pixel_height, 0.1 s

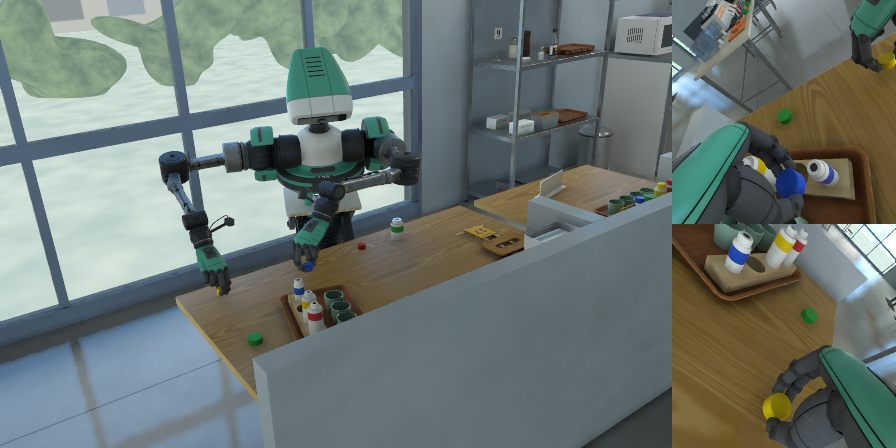R -394 868 1593, -1 100 0, 54 1 -84, 21, tips 15 27 124, 24 64 126, 6 63 125, -10 43 56, -22 41 51. L -124 773 1538, 1 100 1, 68 -1 74, 24, tips 16 -25 124, 24 -64 125, 6 -64 125, -10 -43 56, -22 -42 51. Base. Camera 913, -2 39 92, 100 6 0

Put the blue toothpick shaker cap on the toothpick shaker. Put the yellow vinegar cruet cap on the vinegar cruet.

R220288046500500500486t502515496i499492498m499494498r500500500l500500500 L297267130500500500486t500486496i499507498m500506498r500500500l501501501
